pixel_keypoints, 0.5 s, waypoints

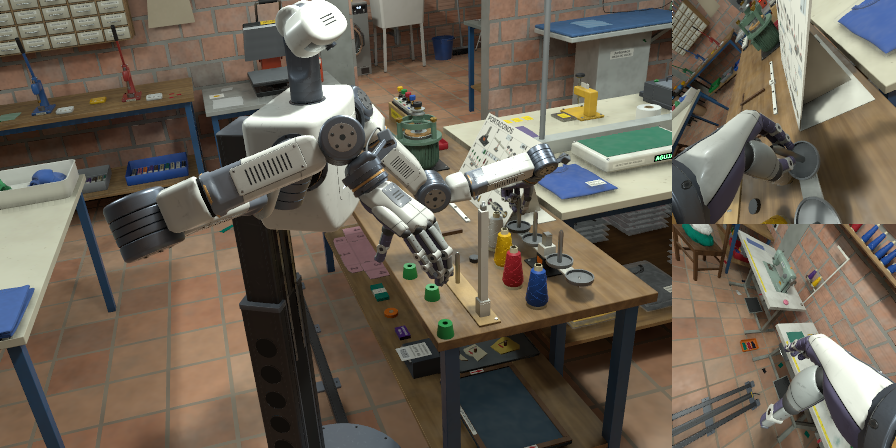R 120 62 989, 10 90 43, 82 18 -54, 96, tips 15 -12 123, 21 106 124, 4 106 125, -13 107 122, -28 104 102. L 562 -46 1928, 10 89 44, 41 37 -83, 8, tips 15 -34 124, 24 -56 125, 7 -57 126, -10 -40 66, -21 -39 60. Base. Camera 976, -10 -89 -44

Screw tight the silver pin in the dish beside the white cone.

R571453500t500500500 L682422500681478502681475498t501487496i499507497m499506497r500500497l500500497 B500500500
